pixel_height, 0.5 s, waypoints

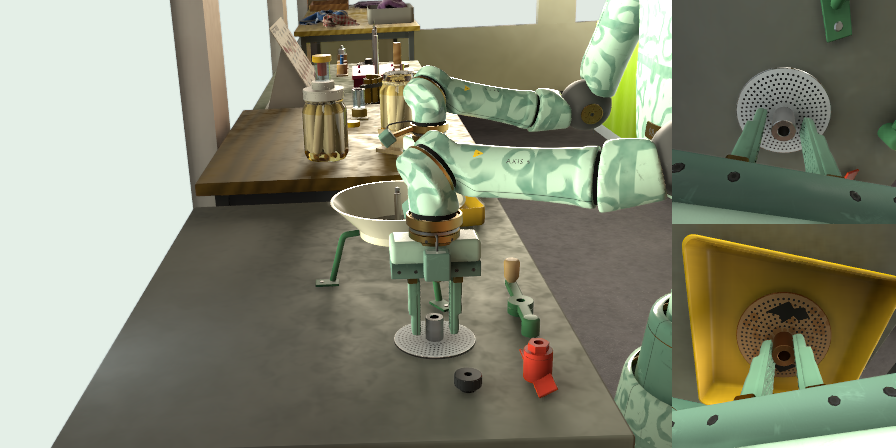R 156 466 1467, 0 100 0, -50 0 87, 21. L 105 470 955, 0 100 0, 100 0 -1, 37. Base. Camera 494, -2 32 95, 100 5 0

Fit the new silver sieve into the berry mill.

R429201026500500500479 L434323024500500500463 B500500500
